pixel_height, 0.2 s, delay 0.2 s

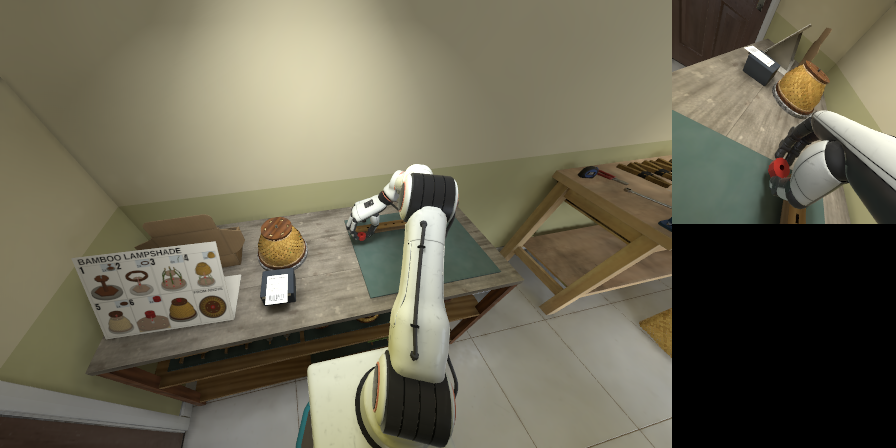R 118 750 682, -1 100 1, -100 -1 -8, 29, tips 22 42 177, 34 92 178, 9 92 178, -14 57 86, -30 57 78. Base. Camera 823, 0 71 71, 100 0 0

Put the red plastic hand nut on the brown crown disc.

R341222137500496498485t501522493i498489497m499487495r499502495l499502495 B500500500
